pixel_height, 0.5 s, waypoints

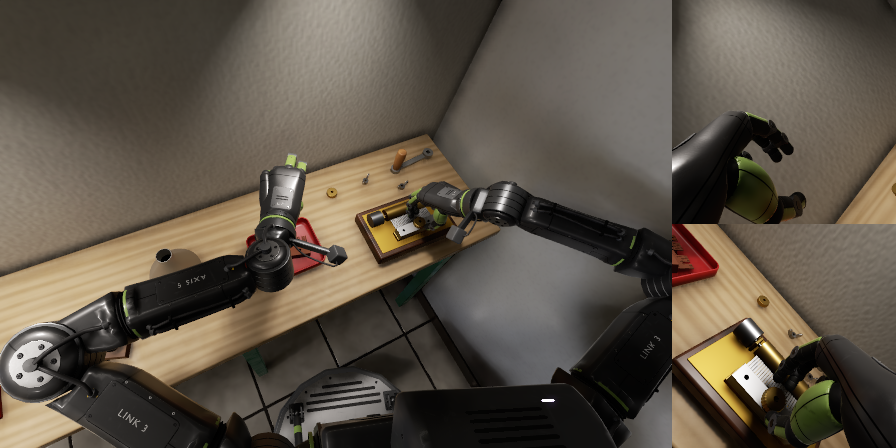R 275 705 414, -2 100 3, -66 -3 75, 30, tips 15 24 124, 24 70 125, 6 69 125, -10 40 65, -21 39 59. L -21 588 409, 1 76 65, -7 65 -76, 42, tips 15 -19 124, 24 -75 126, 6 -75 125, -10 -40 66, -22 -39 59. Base. Camera 799, 9 87 48, 99 -10 0

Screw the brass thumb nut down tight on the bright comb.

R419219092501403500499t500500500i500500500m500499500r500500501l500500500 L294184212500500500501t500500500i500499500m500500500r500500500l500500500 B500500500
